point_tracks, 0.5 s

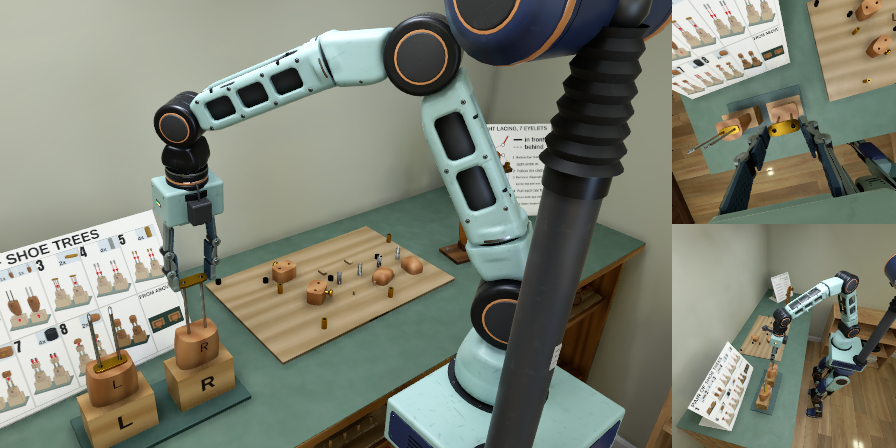R -247 83 941, -10 83 54, 79 -26 55, 52. Base. Camera 811, 3 -88 -47
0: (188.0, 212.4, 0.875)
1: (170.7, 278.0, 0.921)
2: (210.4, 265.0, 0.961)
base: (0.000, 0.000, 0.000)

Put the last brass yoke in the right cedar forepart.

0: (188.7, 218.7, 0.880)
1: (174.1, 282.8, 0.929)
2: (208.3, 271.3, 0.963)
